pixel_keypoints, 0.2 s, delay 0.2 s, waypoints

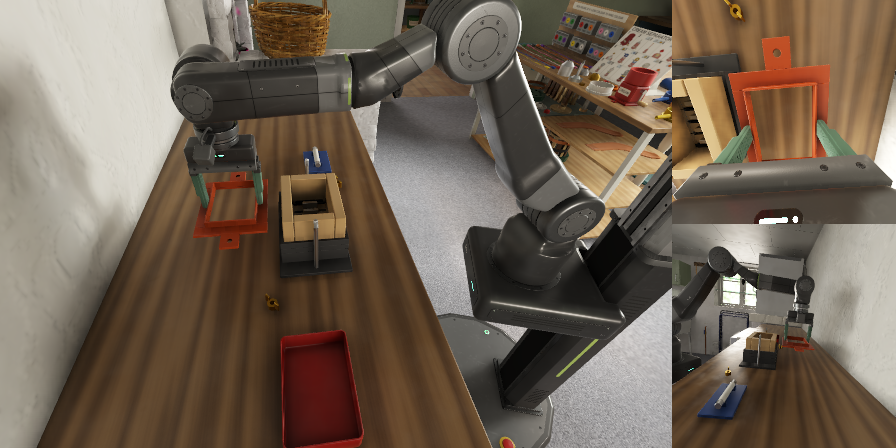R -198 -49 638, -3 75 67, -99 8 -13, 90. Base. Camera 502, 3 -75 -67

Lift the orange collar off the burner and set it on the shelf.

R385406551421482544371486546 B500500500
